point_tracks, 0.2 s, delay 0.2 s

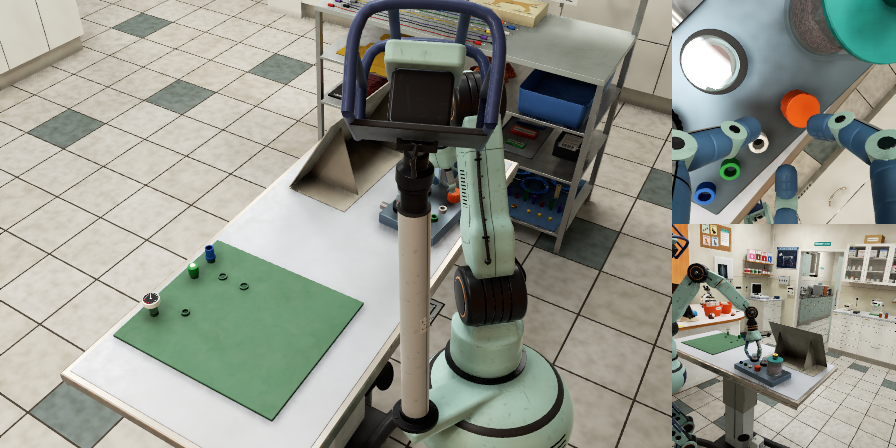R 291 -113 1856, 22 61 76, 93 10 -35, 40, tips 0 -28 146, 25 13 147, -23 16 147. Base. Camera 1225, 0 -76 -64
0: (440.5, 148.5, 1.765)
1: (434.1, 179.1, 1.867)
2: (456.6, 180.9, 1.846)
3: (0.000, -0.028, 0.146)
4: (0.025, 0.013, 0.147)
5: (-0.023, 0.016, 0.147)
base: (0.000, 0.000, 0.000)

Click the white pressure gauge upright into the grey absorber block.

0: (407.6, 158.1, 1.719)
1: (400.1, 191.8, 1.815)
2: (423.4, 193.0, 1.799)
3: (0.000, -0.027, 0.146)
4: (0.025, 0.014, 0.147)
5: (-0.025, 0.014, 0.147)
